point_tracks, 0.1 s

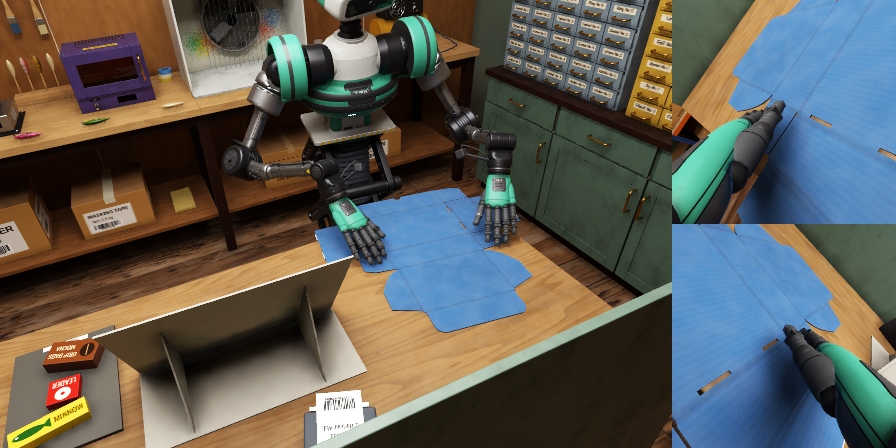R 57 57 1279, 6 81 58, 59 44 -68, 30, tips 55 104 74, 27 144 96, 4 153 102, -17 145 98, -40 122 87. L 422 -3 1315, 8 78 63, 17 -63 76, 29, tips 56 -104 74, 27 -141 100, 4 -154 101, -18 -145 97, -40 -121 88. Base. Camera 1584, -6 -81 -58
0: (354.3, 207.1, 1.209)
1: (350.4, 239.9, 1.296)
2: (361.9, 248.6, 1.262)
3: (0.055, 0.104, 0.074)
4: (0.027, 0.144, 0.096)
5: (0.004, 0.153, 0.102)
6: (-0.017, 0.145, 0.098)
7: (-0.040, 0.122, 0.087)
10: (493.4, 186.2, 1.240)
11: (487.2, 216.6, 1.333)
12: (488.5, 227.7, 1.296)
13: (0.056, -0.104, 0.074)
14: (0.027, -0.141, 0.100)
15: (0.004, -0.154, 0.101)
16: (-0.018, -0.145, 0.097)
17: (-0.040, -0.121, 0.088)
base: (0.000, 0.000, 0.000)

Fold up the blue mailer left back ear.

0: (354.5, 208.0, 1.209)
1: (350.5, 240.5, 1.296)
2: (361.6, 249.1, 1.264)
4: (0.026, 0.143, 0.097)
5: (0.004, 0.150, 0.106)
7: (-0.040, 0.123, 0.084)
10: (488.7, 183.1, 1.256)
11: (482.5, 213.1, 1.350)
12: (484.1, 223.8, 1.314)
13: (0.057, -0.104, 0.075)
14: (0.027, -0.144, 0.096)
15: (0.005, -0.152, 0.104)
16: (-0.018, -0.145, 0.098)
17: (-0.040, -0.123, 0.085)
